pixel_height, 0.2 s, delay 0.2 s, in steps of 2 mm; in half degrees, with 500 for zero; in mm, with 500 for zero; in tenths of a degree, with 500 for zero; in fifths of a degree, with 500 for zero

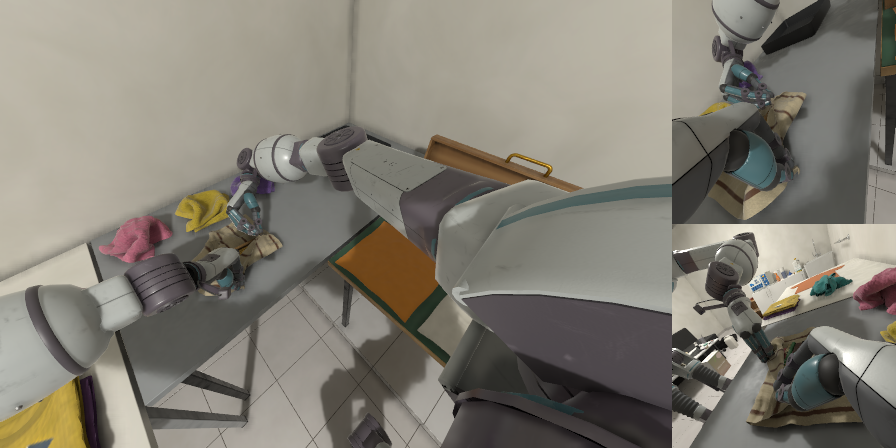R -260 559 480, 54 56 -63, -75 -1 -66, 0, tips 22 54 153, 31 65 155, 4 61 155. L -282 584 302, 0 100 1, -2 1 -100, 0, tips 22 -49 154, 30 -62 155, 7 -59 154. Base. Head -45 48. Camera 1407, 0 74 67, 100 0 0

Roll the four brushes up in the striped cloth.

R253229427502500502501t502523491i497484493m502492495 L225276428499517494501t504464483i499525488m499510495 B500500500
